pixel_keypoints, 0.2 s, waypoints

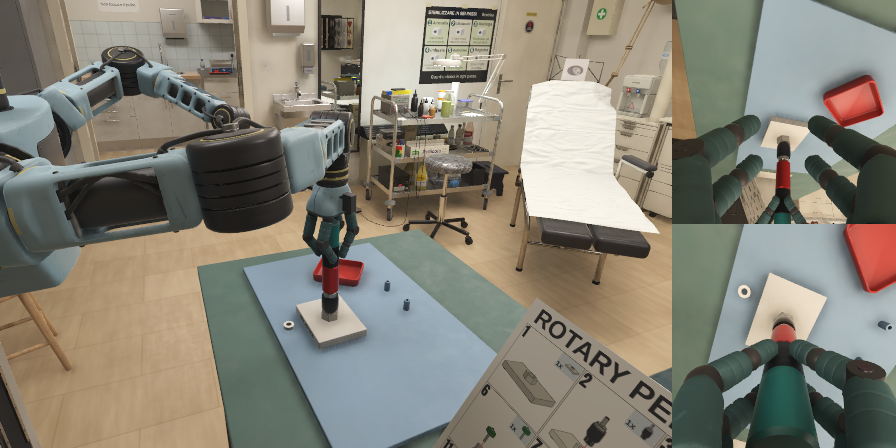R -10 49 784, -1 91 41, 68 -30 67, 8, tips 19 -12 131, 19 12 130, -19 12 131, -19 -13 131. L -166 -23 948, 31 95 2, 75 -26 61, 36, tips 19 26 131, 19 -26 131, -19 -26 131, -19 26 131. Base. Camera 1407, 2 -91 -41

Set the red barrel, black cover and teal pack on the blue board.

R494417480490514484498509479t500501500i500497499m500497499r500504498 L409408500437478502414488498t500499500i500500500m500499501r500501501 B500500500
